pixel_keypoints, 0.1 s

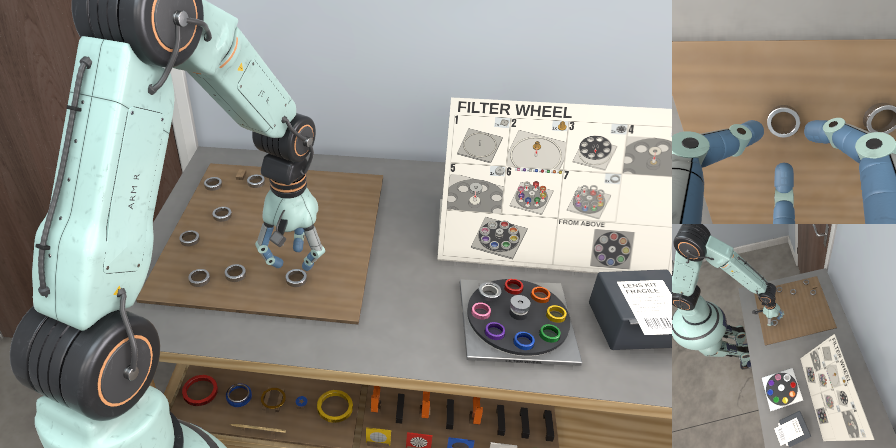R -74 58 1145, 2 78 63, -77 -38 50, 42, tips 0 -29 146, 25 15 146, -25 15 146. Base. Camera 829, -2 -78 -63

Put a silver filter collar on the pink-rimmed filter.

R454477509473568507445545509t500497501i502501501m499500500
